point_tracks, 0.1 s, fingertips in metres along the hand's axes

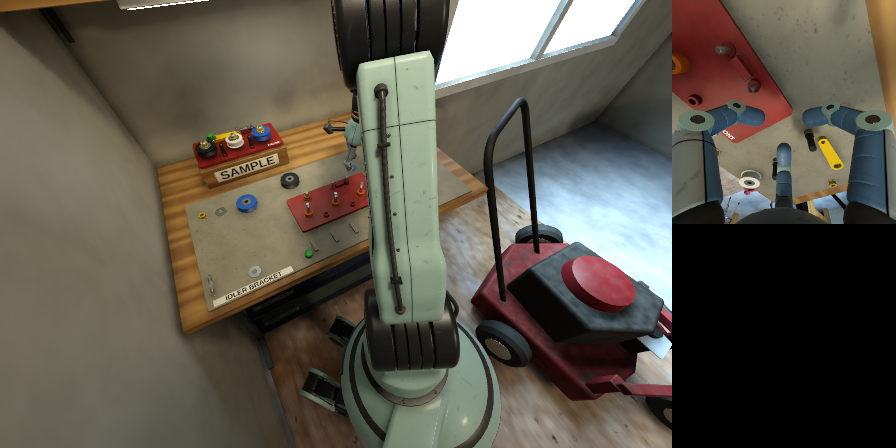R 69 -182 771, 0 60 80, 56 -66 50, 46, tips 0 -31 132, 27 15 133, -27 16 132. Base. Camera 574, 0 -60 -80
0: (360.9, 127.2, 0.676)
1: (351.9, 169.0, 0.755)
2: (363.2, 157.1, 0.788)
3 thumb: (0.000, -0.031, 0.132)
4 index: (0.027, 0.015, 0.133)
5 middle: (-0.027, 0.016, 0.132)
base: (0.000, 0.000, 0.000)

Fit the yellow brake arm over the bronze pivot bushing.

0: (367.7, 124.5, 0.682)
1: (355.2, 164.3, 0.766)
2: (372.0, 156.0, 0.789)
4 index: (0.026, 0.015, 0.132)
